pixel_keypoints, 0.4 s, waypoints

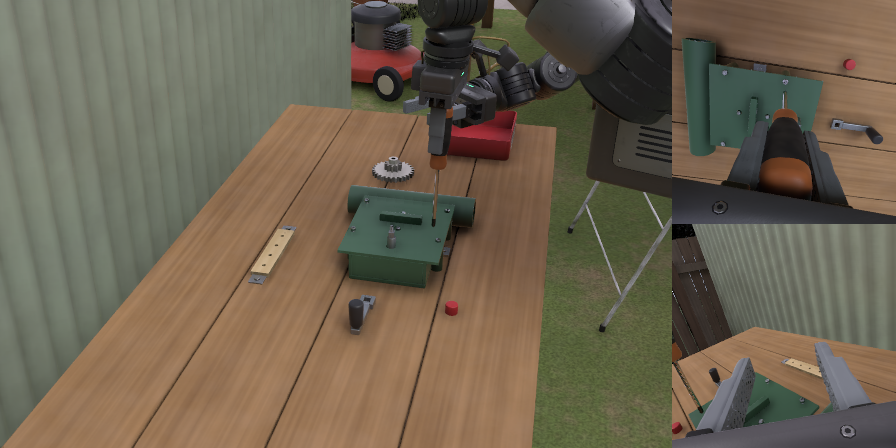R 146 -190 1410, -84 28 -47, -55 -41 73, 54. L 152 -124 1228, -3 87 50, -33 47 -82, 29. Base. Camera 721, -1 -87 -49

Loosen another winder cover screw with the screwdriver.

R637310499598342500571322500 L613258497603378509609371488 B500500500
